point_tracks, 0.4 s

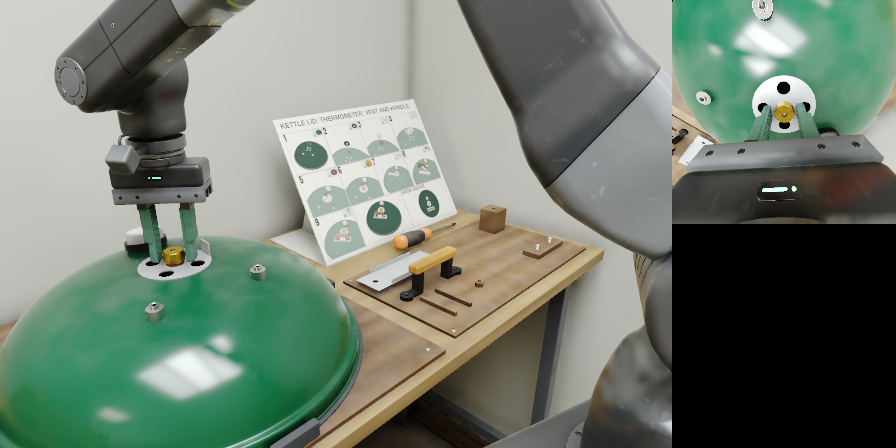R -214 36 643, 3 93 36, -100 3 0, 35. Camera 410, -2 -93 -36
0: (158.7, 161.1, 0.601)
1: (193.6, 249.7, 0.643)
2: (151.9, 250.9, 0.643)

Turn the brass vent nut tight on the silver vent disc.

0: (158.3, 161.3, 0.601)
1: (190.1, 243.9, 0.663)
2: (153.4, 257.5, 0.624)
